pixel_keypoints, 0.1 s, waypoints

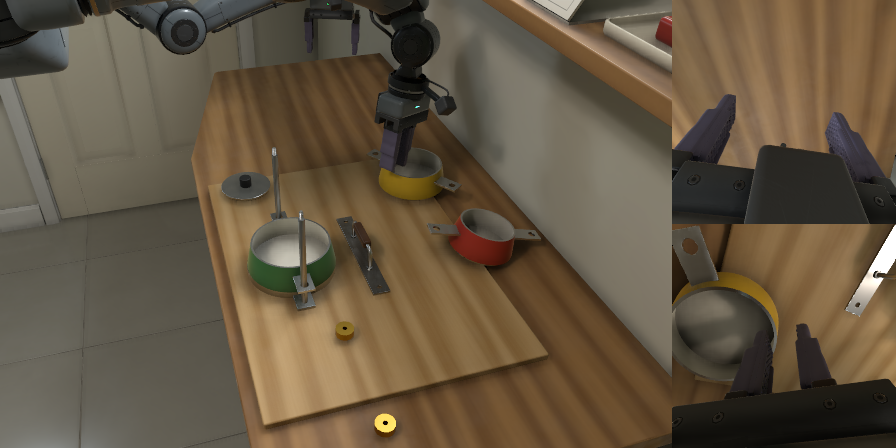R 103 -114 1107, -13 87 48, -62 31 -72, 26. L -9 -412 1443, 0 79 61, 99 7 -8, 94. Base. Camera 673, 0 -79 -61

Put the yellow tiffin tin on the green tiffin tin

R574306502569398501555407502 L495158500520237500471234500 B500500500
